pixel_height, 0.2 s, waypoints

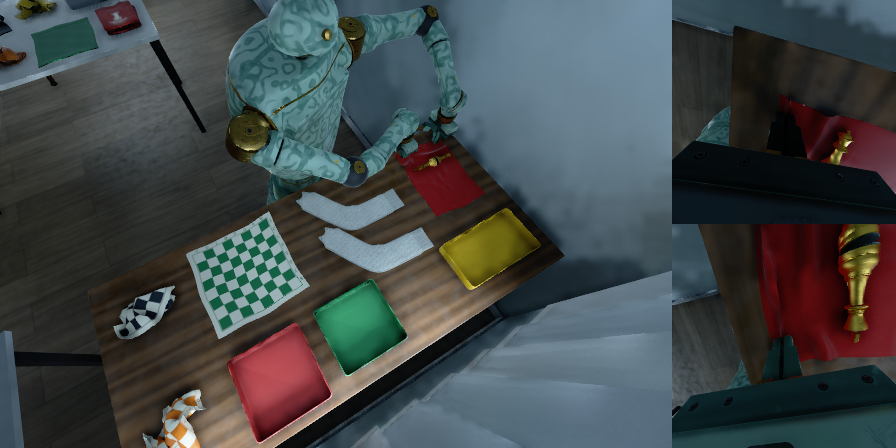R 269 990 768, 18 98 11, 50 1 -87, 2. L 410 992 842, 0 100 -1, 50 -1 -86, 2. Base. Camera 1005, 0 91 42, 100 0 0

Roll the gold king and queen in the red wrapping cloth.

R403154013500500500501 L435139011500500500501 B500500500
